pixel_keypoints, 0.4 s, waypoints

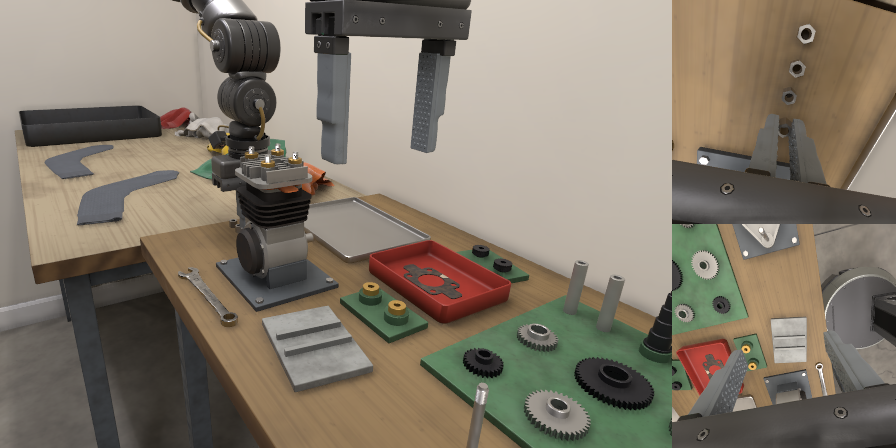R 35 -64 360, -3 93 37, -84 18 -52, 76. L -146 1 810, -4 93 38, 83 -18 52, 12. Base. Camera 339, 3 -93 -37

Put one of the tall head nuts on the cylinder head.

R556123499590367499491382499 L408241409417360413407363415 B500500500
